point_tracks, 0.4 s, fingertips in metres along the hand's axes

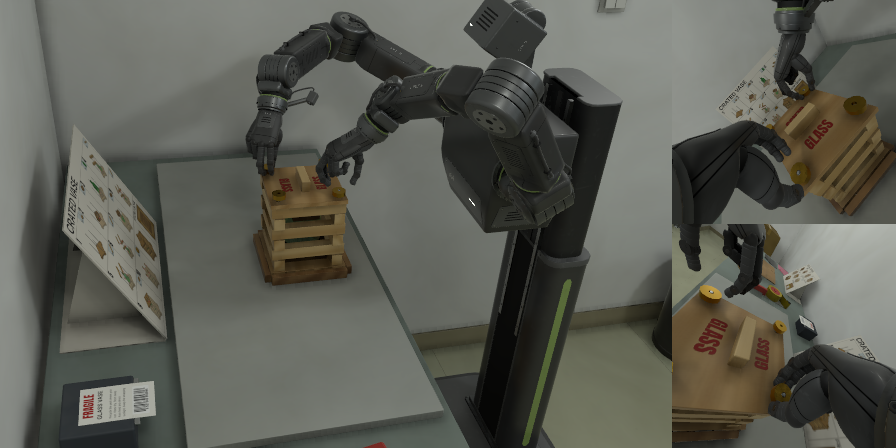R -138 -118 1568, -5 85 53, -24 50 -83, 18, tips 12 23 104, 20 51 105, 4 56 105, -9 36 47, -18 35 43. L 9 -88 1482, -5 85 53, 100 1 9, 37, tips 12 -15 104, 20 -64 105, 5 -64 105, -8 -34 55, -18 -33 50. Base. Camera 1788, 5 -85 -53
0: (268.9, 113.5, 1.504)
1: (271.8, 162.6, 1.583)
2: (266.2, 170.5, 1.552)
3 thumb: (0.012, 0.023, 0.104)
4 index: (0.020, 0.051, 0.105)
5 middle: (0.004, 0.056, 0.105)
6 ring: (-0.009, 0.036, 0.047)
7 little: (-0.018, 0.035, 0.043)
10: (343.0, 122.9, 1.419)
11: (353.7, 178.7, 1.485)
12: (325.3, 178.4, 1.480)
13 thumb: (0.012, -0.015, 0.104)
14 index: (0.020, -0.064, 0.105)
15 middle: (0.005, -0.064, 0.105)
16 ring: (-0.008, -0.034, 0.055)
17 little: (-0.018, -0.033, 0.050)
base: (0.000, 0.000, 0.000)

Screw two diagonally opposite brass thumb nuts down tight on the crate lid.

0: (268.3, 113.3, 1.504)
1: (270.8, 164.1, 1.576)
2: (266.0, 168.6, 1.558)
3 thumb: (0.019, 0.050, 0.093)
4 index: (0.018, 0.042, 0.101)
5 middle: (0.004, 0.040, 0.098)
10: (342.7, 122.9, 1.420)
11: (353.5, 178.8, 1.485)
12: (325.1, 178.5, 1.480)
13 thumb: (0.013, -0.015, 0.104)
14 index: (0.021, -0.064, 0.105)
16 ring: (-0.009, -0.034, 0.055)
